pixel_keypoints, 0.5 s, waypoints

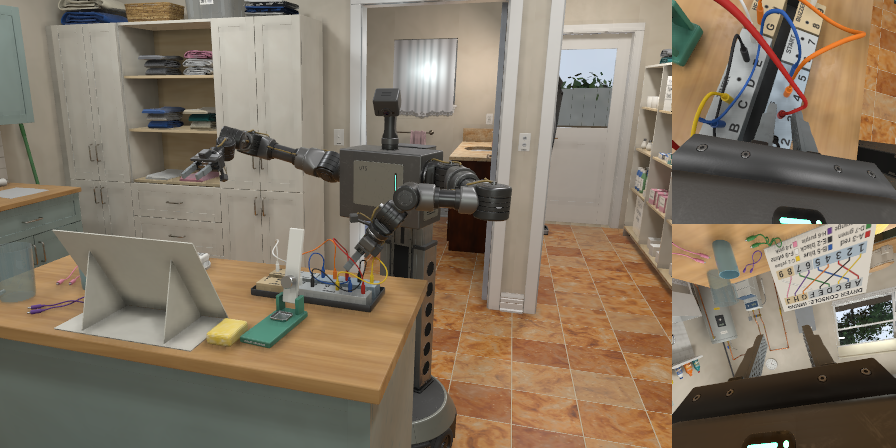R -495 -167 1844, -40 55 -74, 90 10 -42, 50. L 41 125 1659, -59 72 35, 26 -24 93, 22. Base. Camera 631, 0 -97 -25

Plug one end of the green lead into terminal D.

R376402500 L543443472521485473518490473 B500500500
